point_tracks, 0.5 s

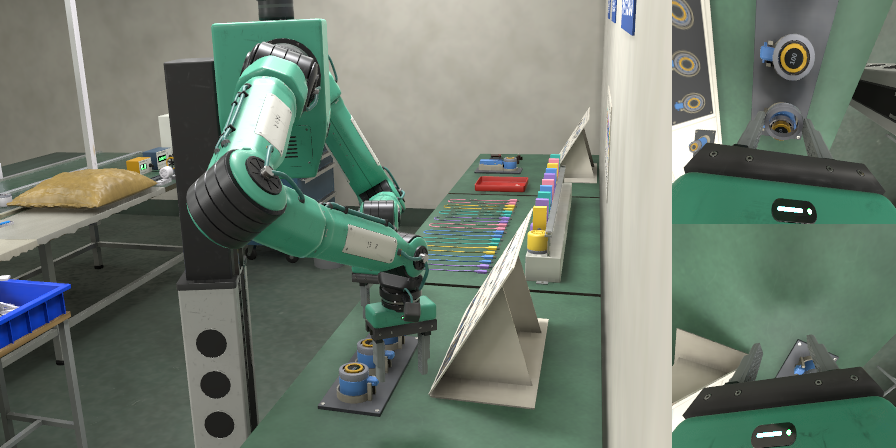R 112 249 1259, 4 96 27, -96 12 -27, 66. L 96 188 1550, 4 97 26, -94 -5 34, 55. Base. Camera 684, -5 -96 -26
0: (399.7, 303.2, 1.227)
1: (424.1, 364.5, 1.271)
2: (377.1, 373.0, 1.248)
10: (379.2, 258.2, 1.520)
11: (363.6, 311.0, 1.563)
12: (397.7, 314.4, 1.538)
base: (0.000, 0.000, 0.000)

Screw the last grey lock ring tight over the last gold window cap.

0: (399.7, 303.3, 1.226)
1: (424.1, 364.6, 1.271)
2: (377.0, 373.1, 1.247)
10: (380.7, 256.4, 1.533)
11: (367.7, 309.3, 1.574)
12: (397.2, 311.8, 1.552)
